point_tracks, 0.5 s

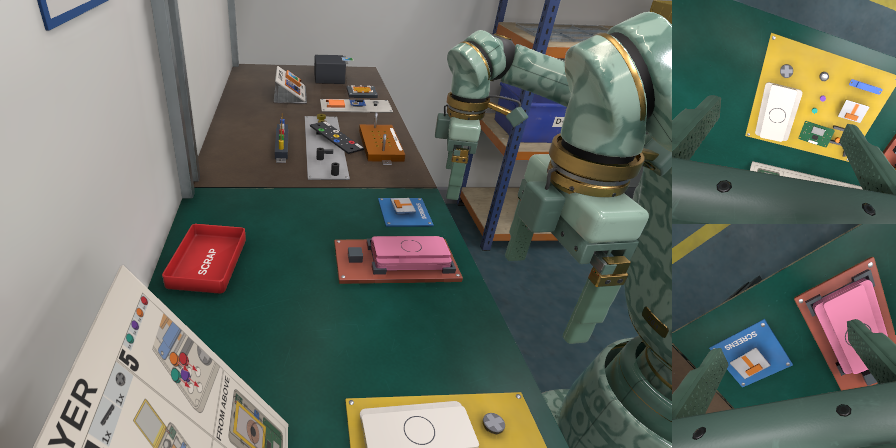R 215 -87 870, -4 84 55, -19 53 -83, 110. L 210 62 474, -4 83 56, 14 56 -82, 110. Base. Camera 1338, 4 -83 -56
0: (464.2, 113.4, 0.805)
1: (451.1, 161.0, 0.924)
2: (452.2, 192.8, 0.817)
10: (584.0, 179.6, 0.407)
11: (580.8, 333.1, 0.421)
12: (514.4, 246.3, 0.527)
base: (0.000, 0.000, 0.000)

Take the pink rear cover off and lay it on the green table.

0: (464.1, 113.4, 0.805)
1: (451.0, 161.1, 0.924)
2: (452.0, 192.8, 0.817)
10: (584.5, 179.6, 0.407)
11: (581.2, 333.3, 0.420)
12: (514.7, 246.4, 0.527)
base: (0.016, -0.032, 0.065)
